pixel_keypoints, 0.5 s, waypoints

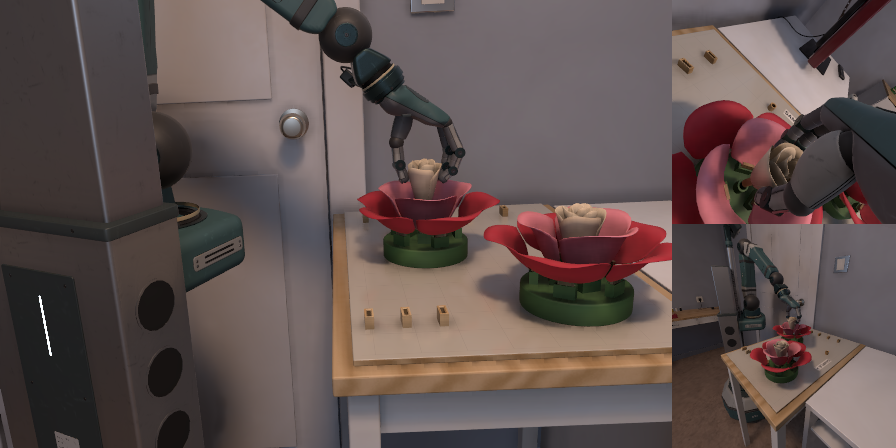R 135 -78 946, 4 96 27, 100 -5 3, 43, tips 15 16 124, 21 74 125, 4 75 125. Base. Camera 329, -5 -96 -27

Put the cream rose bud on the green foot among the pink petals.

R587316501568435500605433500t500501500i500500500m500499500
